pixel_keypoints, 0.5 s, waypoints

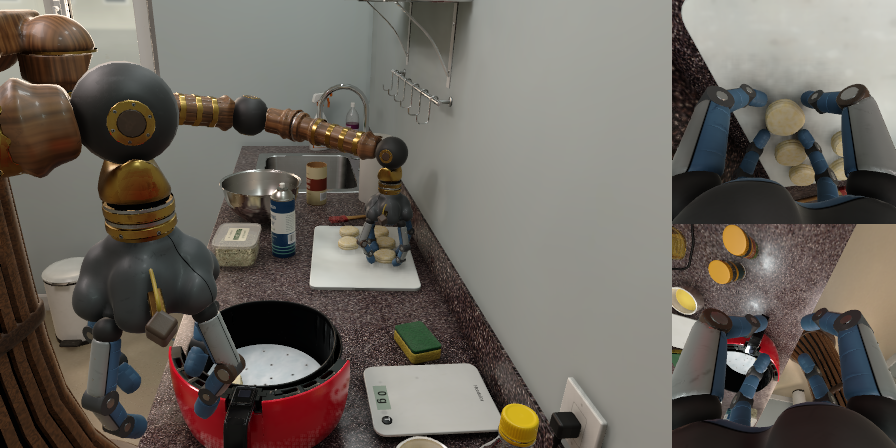R -175 170 530, -1 92 40, -93 -16 33, 72, tips 0 -45 179, 46 0 179, 0 46 178, -46 0 179. L 135 80 1406, -2 92 40, -85 20 -49, 72, tips 0 46 179, 45 0 179, 0 -46 179, -46 0 179. Base. Camera 1567, 2 -92 -40

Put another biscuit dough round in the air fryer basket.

R316593500366761502297728499t500500500i500500500m500500500r500500500 L551482500539546505557538496t500486500i487500500m500515500r514500500 B500500500
